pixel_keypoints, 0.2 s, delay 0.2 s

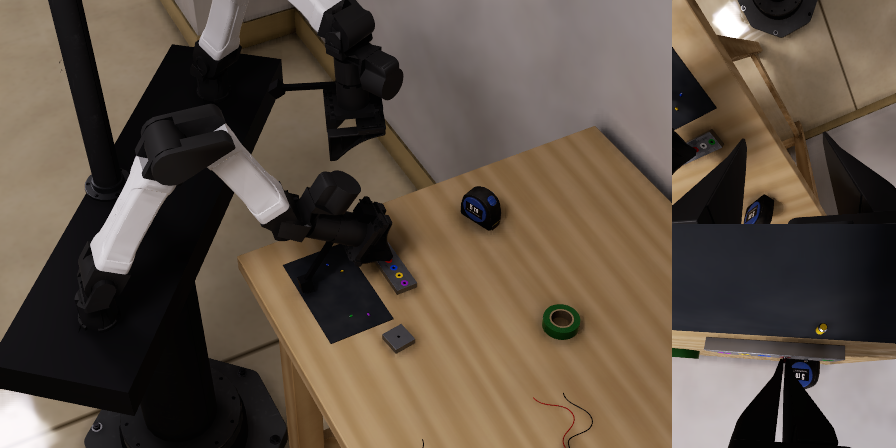R 88 57 1987, 82 17 55, -31 -68 66, 2. L -8 -150 2028, 6 69 72, -8 -71 70, 75. Camera 1497, -3 -69 -72

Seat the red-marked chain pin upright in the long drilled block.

R494532501553558498545536503 L490299500493350500497402500
